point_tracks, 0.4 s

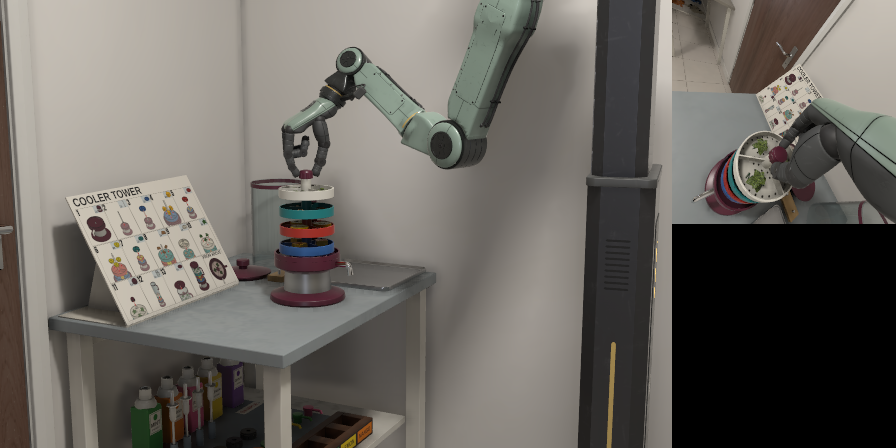R -71 -124 2137, 1 99 17, -98 5 -21, 14, tips 19 32 148, 21 77 150, 8 53 85, -13 48 76. Camera 548, -1 -98 -17
0: (302.9, 115.2, 2.117)
1: (311.2, 168.1, 2.141)
2: (296.4, 168.6, 2.134)
3: (0.019, 0.032, 0.148)
4: (0.021, 0.077, 0.150)
5: (0.008, 0.053, 0.085)
6: (-0.013, 0.048, 0.076)

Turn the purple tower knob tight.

0: (303.9, 115.2, 2.116)
1: (308.6, 168.5, 2.132)
2: (300.8, 168.2, 2.141)
3: (0.021, 0.041, 0.146)
4: (0.022, 0.069, 0.148)
5: (0.008, 0.053, 0.079)
6: (-0.013, 0.049, 0.071)
